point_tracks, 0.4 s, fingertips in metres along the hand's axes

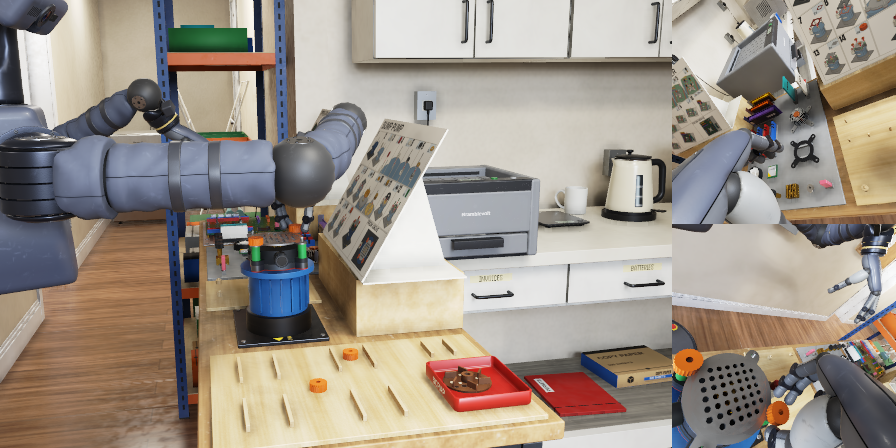R -77 -1 1264, -1 97 23, -80 -15 59, 30, tips 15 24 124, 24 69 125, 6 69 125, -10 40 66, -22 39 59. L -318 -99 1526, 1 98 20, -85 12 -52, 96, tips 15 12 123, 21 -106 124, 4 -106 125, -13 -107 122, -28 -104 102. Base. Camera 446, -1 -98 -20
0: (294.4, 159.9, 1.236)
1: (304.5, 224.7, 1.249)
2: (284.5, 220.7, 1.278)
3 thumb: (0.015, 0.024, 0.124)
4 index: (0.024, 0.069, 0.125)
5 middle: (0.006, 0.069, 0.125)
6 ring: (-0.010, 0.040, 0.066)
7 little: (-0.022, 0.039, 0.059)
10: (193.7, 127.1, 1.502)
11: (171.9, 182.0, 1.496)
12: (220.2, 177.8, 1.556)
13 thumb: (0.015, 0.012, 0.123)
14 index: (0.021, -0.106, 0.124)
15 middle: (0.004, -0.106, 0.125)
16 ring: (-0.013, -0.107, 0.122)
17 little: (-0.028, -0.104, 0.102)
base: (0.000, 0.000, 0.000)

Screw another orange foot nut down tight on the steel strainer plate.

0: (294.8, 159.8, 1.242)
1: (306.9, 222.5, 1.271)
2: (281.1, 223.0, 1.260)
10: (193.7, 127.2, 1.502)
11: (171.9, 182.1, 1.496)
12: (220.2, 177.9, 1.557)
